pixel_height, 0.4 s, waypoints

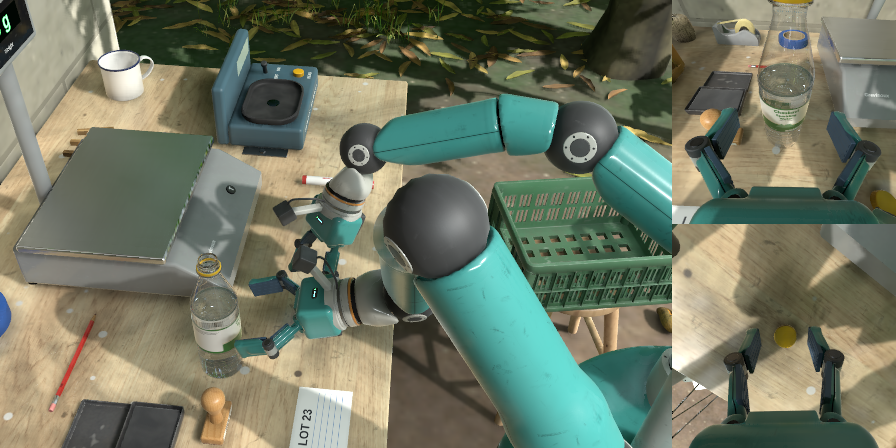R -30 813 773, -35 91 -21, -52 0 86, 54. L -112 749 635, -95 31 8, 8 0 100, 96. Camera 856, 1 67 74, 100 -2 0

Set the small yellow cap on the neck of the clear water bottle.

R307285023500500500464 L208314104500501500460
